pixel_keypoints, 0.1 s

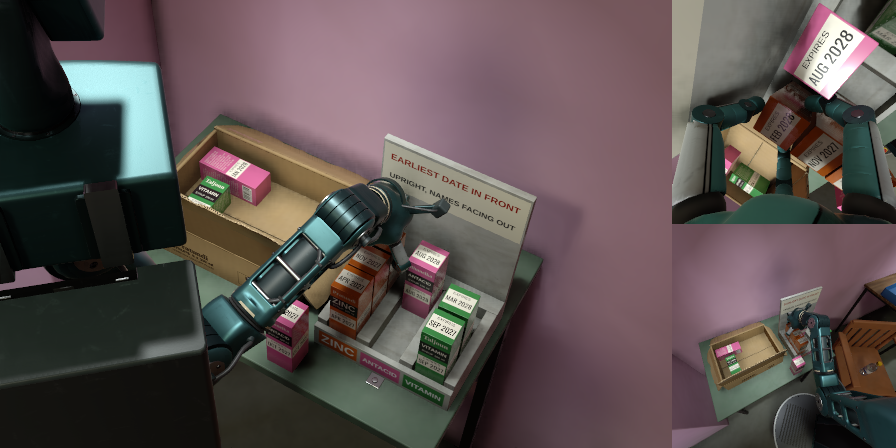R 77 31 1406, 13 41 90, -50 81 -30, 55, tips 0 -34 152, 32 18 152, -32 19 152. Camera 2002, 3 -65 -76

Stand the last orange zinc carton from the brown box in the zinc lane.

R541480500560497500535559499t500498500i501501500m498501500
